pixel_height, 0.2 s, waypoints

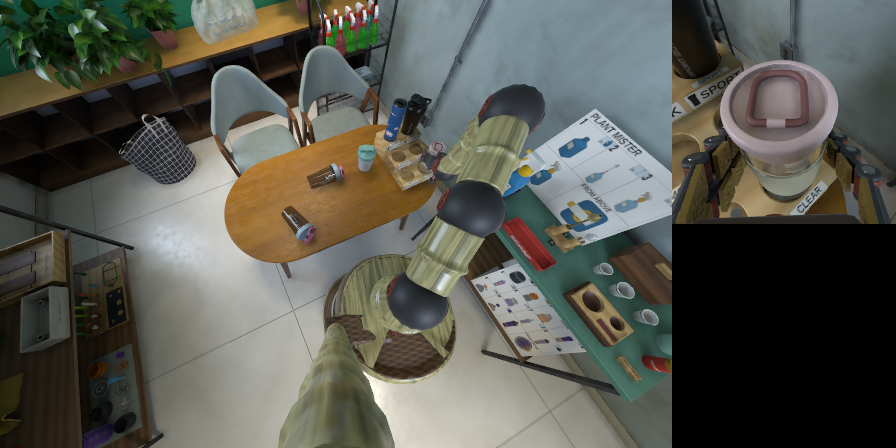R 480 924 714, 19 64 75, 97 1 -25, 74. Camera 1059, 0 93 36, 100 0 0

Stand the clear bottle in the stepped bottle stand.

R431156130500500500491
